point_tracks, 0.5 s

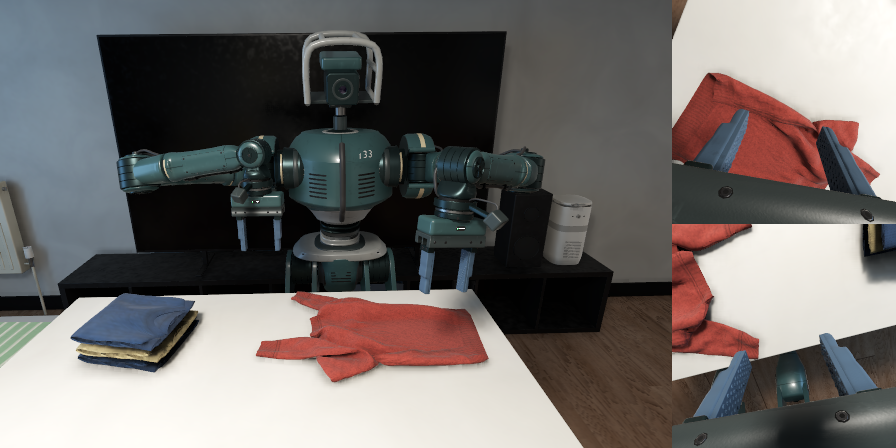R -173 48 949, 2 96 26, -100 1 3, 67. L 190 107 724, -8 98 18, -94 -1 -34, 66. Base. Camera 1373, -1 -94 -33
0: (256.5, 192.5, 0.918)
1: (278.7, 243.7, 0.948)
2: (241.4, 244.0, 0.951)
10: (452.2, 216.9, 0.702)
11: (421.8, 285.0, 0.709)
12: (463.5, 283.2, 0.738)
base: (0.000, 0.000, 0.000)

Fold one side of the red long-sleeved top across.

0: (266.6, 198.6, 0.932)
1: (286.7, 249.2, 0.961)
2: (252.3, 248.1, 0.970)
10: (405.1, 220.1, 0.721)
11: (376.3, 286.7, 0.727)
12: (420.8, 286.0, 0.749)
